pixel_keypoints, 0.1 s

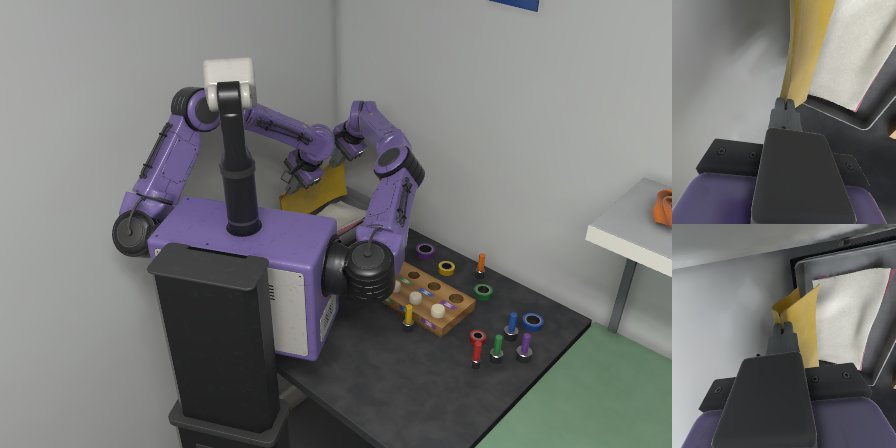R -1 -178 1995, -35 50 79, 62 76 -21, 2. L -117 -97 1881, -35 50 79, 62 76 -20, 2. Base. Camera 1159, -2 -82 -57

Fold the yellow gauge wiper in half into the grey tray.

R513376509494406509497412510 L470415508456452509453446508 B500500500
